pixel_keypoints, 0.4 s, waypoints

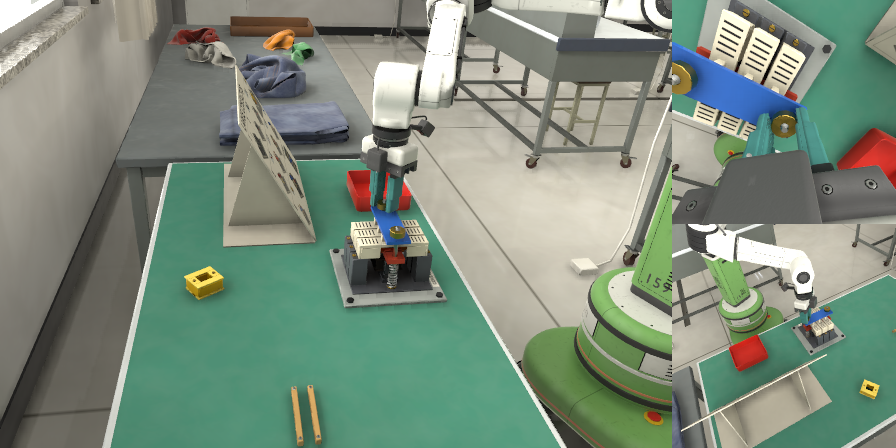R 93 -42 1109, -4 87 49, -74 -36 57, 27. Base. Camera 639, 4 -87 -49

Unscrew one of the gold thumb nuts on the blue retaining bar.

R553377499552466513542466486
